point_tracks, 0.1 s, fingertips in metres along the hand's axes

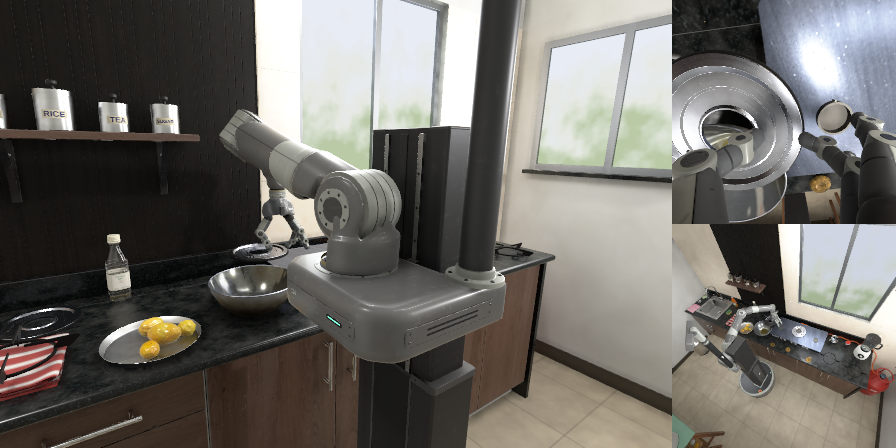R -206 77 1310, 0 98 21, 92 -9 39, 44, tips 0 -38 171, 30 95 176, 0 29 173, -30 95 177. Base. Camera 1346, 1 -98 -21
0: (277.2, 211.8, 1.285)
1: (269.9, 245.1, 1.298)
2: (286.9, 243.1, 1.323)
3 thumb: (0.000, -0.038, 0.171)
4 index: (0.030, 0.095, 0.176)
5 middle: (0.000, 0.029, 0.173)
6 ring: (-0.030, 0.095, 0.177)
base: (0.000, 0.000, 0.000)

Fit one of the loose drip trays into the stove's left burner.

0: (292.1, 210.5, 1.309)
1: (286.7, 243.0, 1.326)
2: (299.3, 241.5, 1.345)
3 thumb: (0.000, -0.017, 0.164)
4 index: (0.030, 0.096, 0.176)
5 middle: (0.000, 0.001, 0.160)
